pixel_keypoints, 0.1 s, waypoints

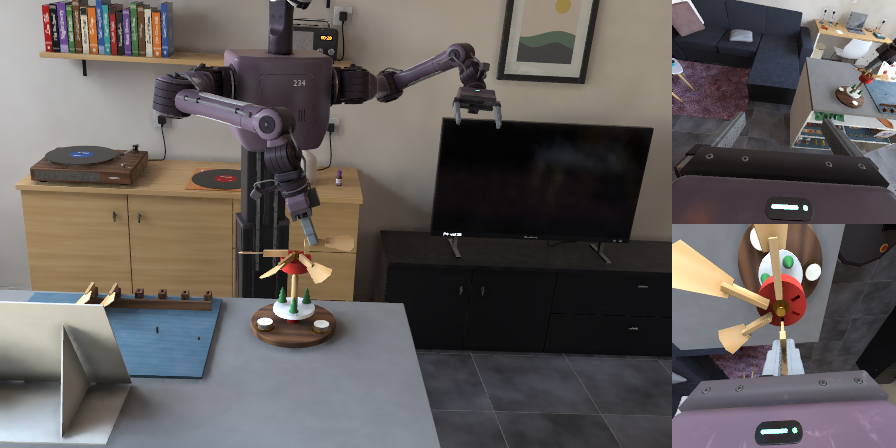R -54 34 1630, 30 88 36, -6 -36 93, 7. L 423 -302 2062, -4 80 -60, -99 -9 -6, 110. Base. Camera 855, 5 -93 -36

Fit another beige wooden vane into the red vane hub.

R460454501476525503476520499 L638305500619343500662350500 B500500500
